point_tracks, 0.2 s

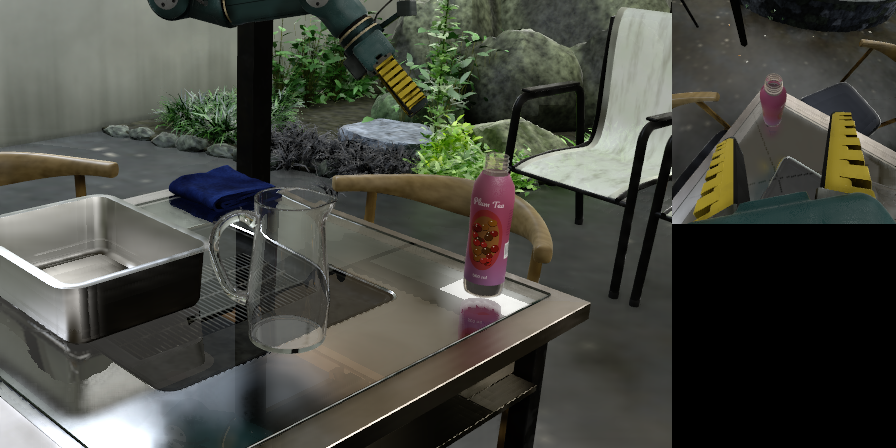R 128 -176 1381, 62 78 3, -4 7 -100, 92. Camera 605, 4 -94 -34
0: (369.4, 47.7, 1.378)
1: (416.1, 110.9, 1.437)
2: (419.6, 106.7, 1.326)

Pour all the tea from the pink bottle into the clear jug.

0: (382.1, 49.5, 1.384)
1: (439.9, 102.2, 1.438)
2: (430.8, 109.6, 1.332)
